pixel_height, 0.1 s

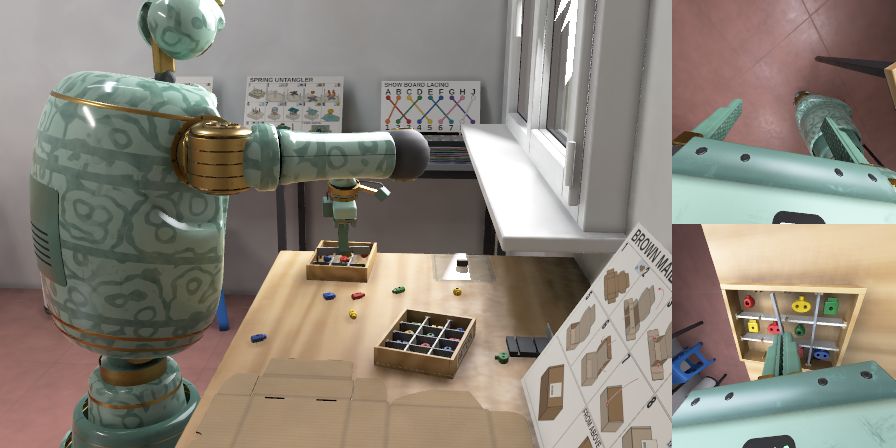R 10 517 1557, -1 98 21, 6 21 -97, 2. L -340 442 1812, 0 100 0, 57 0 -82, 110. Base. Camera 574, 0 29 96, 100 1 0

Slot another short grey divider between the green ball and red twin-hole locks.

R342244056500519500498 L202185131 B500500500
